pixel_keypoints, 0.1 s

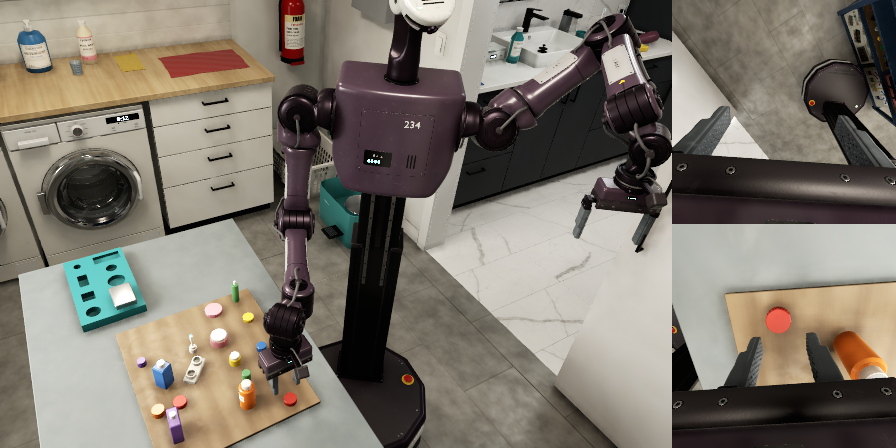R -116 366 1205, -6 80 60, -85 28 -45, 45. L 558 22 1080, -6 80 60, -99 -11 5, 110. Base. Camera 1085, 5 -80 -60

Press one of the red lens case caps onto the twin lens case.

R454697505466738504441756504 L791441500736509500800519500 B500500500
